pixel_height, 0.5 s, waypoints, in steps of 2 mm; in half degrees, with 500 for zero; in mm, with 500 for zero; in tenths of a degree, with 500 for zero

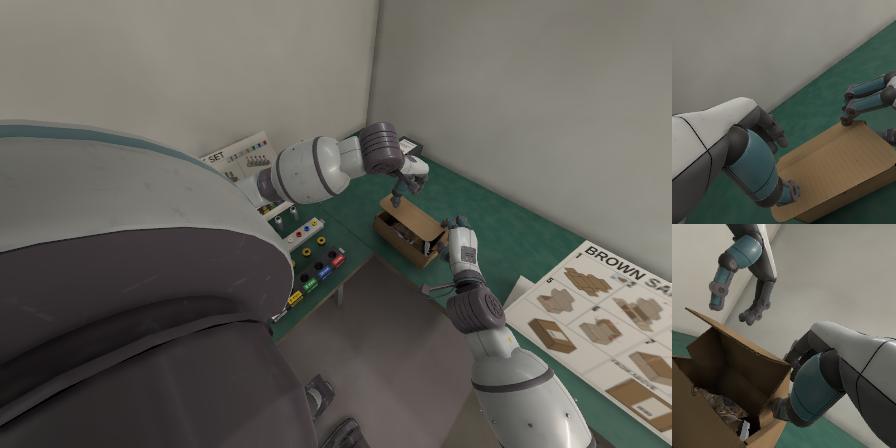R 329 564 380, 12 70 71, 22 -71 67, 39, tips 21 30 153, 29 91 155, 6 89 154. L 211 489 480, 7 100 7, -77 10 -63, 57, tips 22 -19 153, 30 -96 154, 6 -97 154. Base. Camera 1514, 0 80 61, 100 0 0

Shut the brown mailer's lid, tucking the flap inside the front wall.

R443236474500500500501t501499501i500498500m500500500 L402201497505500494501t500500500i500500500 B500500500
